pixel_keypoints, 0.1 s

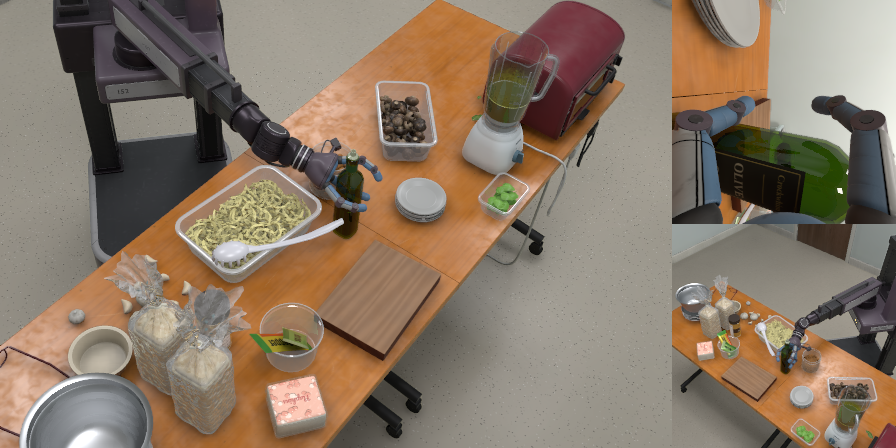R 70 -70 1790, 88 47 3, 10 -12 -99, 71, tips 0 -44 147, 37 21 147, -38 22 147. Camera 2198, 6 -65 -75

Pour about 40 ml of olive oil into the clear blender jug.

R484417500528459499534451504t500505500i495498500m505497500
